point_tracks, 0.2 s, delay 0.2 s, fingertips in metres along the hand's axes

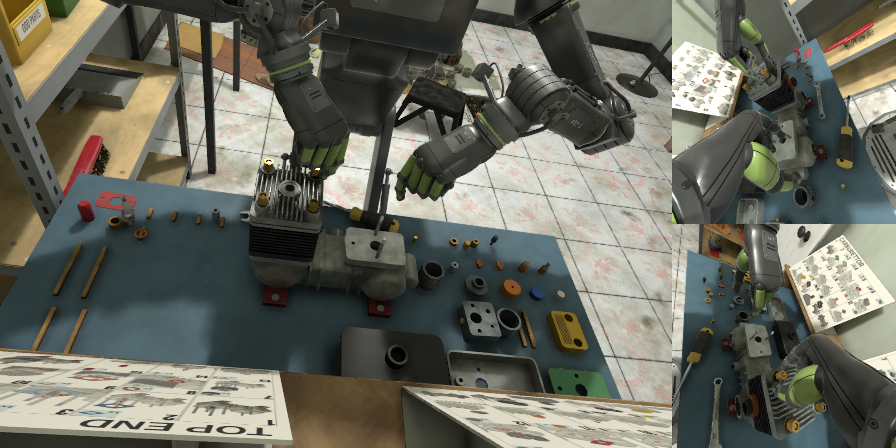R -32 -88 660, -19 65 74, 74 59 -33, 9, tips 15 31 124, 16 64 126, 6 45 64, -10 43 57, -22 41 52. L 143 -54 728, -18 64 75, 94 -12 32, 39, tips 15 -10 124, 15 -84 125, 7 -43 74, -10 -40 66, -21 -39 60. Base. Camera 662, 18 -65 -74
0: (328.2, 96.5, 0.571)
1: (307.1, 159.9, 0.664)
2: (321.1, 170.3, 0.655)
3 thumb: (0.015, 0.031, 0.124)
4 index: (0.016, 0.064, 0.126)
5 middle: (0.006, 0.045, 0.064)
6 ring: (-0.010, 0.043, 0.057)
7 little: (-0.022, 0.041, 0.052)
10: (447.3, 133.8, 0.639)
11: (436.1, 189.3, 0.738)
12: (405.0, 192.6, 0.719)
13 thumb: (0.015, -0.010, 0.124)
14 index: (0.015, -0.084, 0.125)
15 middle: (0.007, -0.043, 0.074)
16 ring: (-0.010, -0.040, 0.066)
17 little: (-0.021, -0.039, 0.060)
base: (0.000, 0.000, 0.000)

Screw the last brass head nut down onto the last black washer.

0: (327.5, 96.3, 0.566)
1: (304.7, 164.0, 0.653)
2: (324.4, 166.8, 0.657)
3 thumb: (0.015, 0.030, 0.124)
4 index: (0.015, 0.064, 0.126)
5 middle: (0.006, 0.044, 0.073)
6 ring: (-0.010, 0.041, 0.062)
7 little: (-0.022, 0.040, 0.057)
10: (447.8, 134.2, 0.639)
11: (436.4, 189.7, 0.738)
12: (405.4, 192.9, 0.718)
13 thumb: (0.015, -0.009, 0.125)
16 ring: (-0.010, -0.040, 0.065)
